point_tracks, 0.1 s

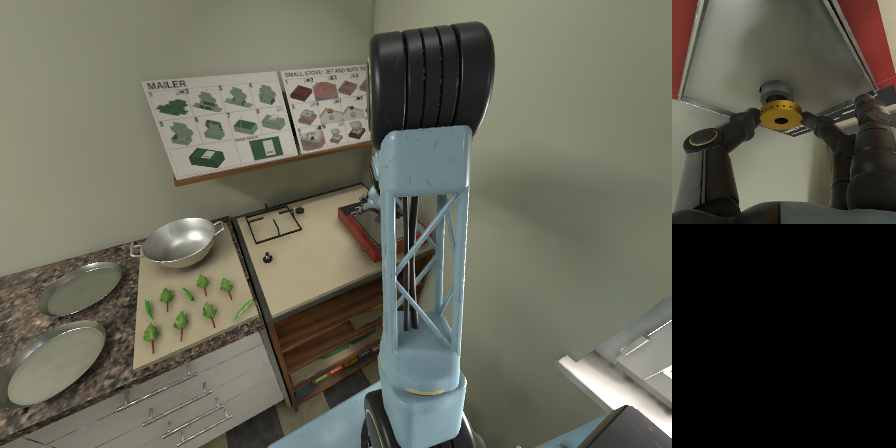R 193 -46 991, 18 36 91, -91 -28 29, 50, tips 0 -42 176, 30 99 175, 0 31 177, -30 108 170. Camera 724, 0 -78 -63
0: (384.4, 197.1, 0.882)
1: (393.1, 213.6, 0.981)
2: (375.9, 208.8, 1.001)
3: (0.000, -0.042, 0.176)
4: (0.030, 0.099, 0.175)
5: (0.000, 0.031, 0.177)
6: (-0.030, 0.108, 0.170)

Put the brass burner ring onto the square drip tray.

0: (384.8, 199.2, 0.880)
1: (391.8, 215.2, 0.981)
2: (378.2, 211.4, 0.997)
3: (0.000, -0.015, 0.169)
4: (0.030, 0.100, 0.175)
5: (0.000, -0.002, 0.164)
6: (-0.030, 0.107, 0.171)
